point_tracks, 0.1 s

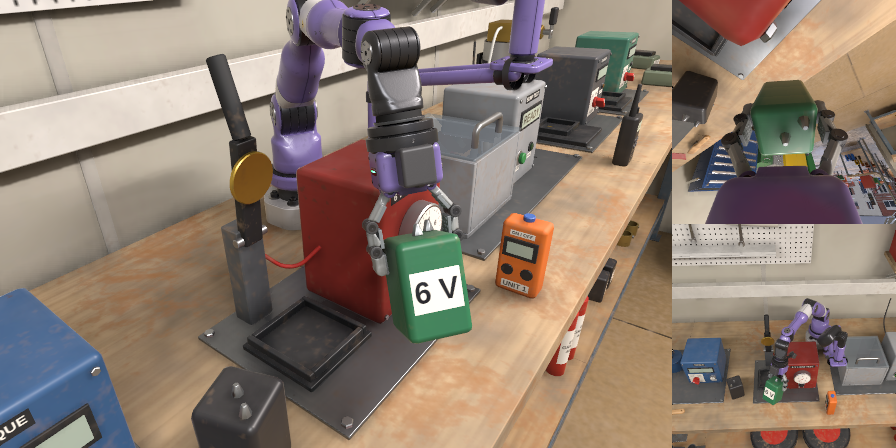R 84 37 496, 16 96 23, 97 -20 14, 66. Camera 1287, -4 -88 -48
0: (401.2, 143.1, 0.468)
1: (376.4, 266.8, 0.490)
2: (454.6, 249.8, 0.502)

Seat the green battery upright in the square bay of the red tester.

0: (385.3, 139.9, 0.466)
1: (365.6, 265.9, 0.476)
2: (425.5, 248.2, 0.510)
